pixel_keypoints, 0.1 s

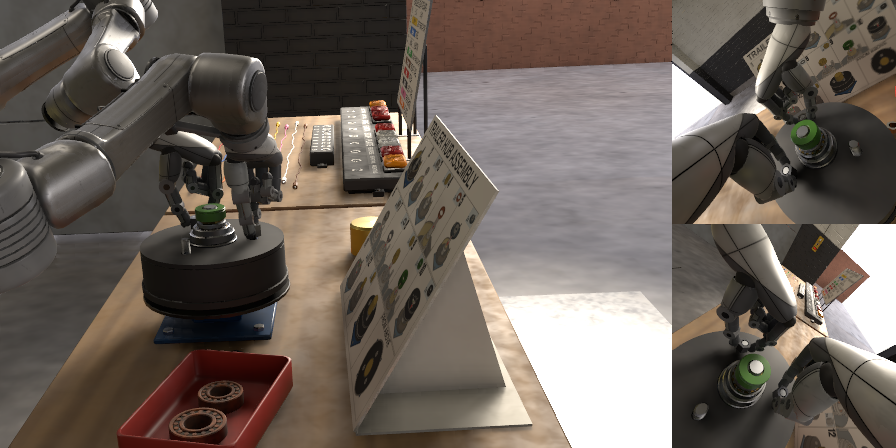R -117 1 1163, 4 96 29, 16 -29 94, 4, tips 16 37 134, 18 67 135, 7 48 68, -11 46 60. L -201 -12 1212, 4 95 31, -97 11 -20, 6, tips 16 -34 134, 17 -64 135, 7 -49 67, -11 -46 60. Base. Camera 487, -4 -95 -30

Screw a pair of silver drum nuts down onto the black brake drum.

R410374499411503504421498497t502517494i502483494m500500500r500499501 L355365503356486506368487498t502482494i503518493m500500500r500501501 B500500500
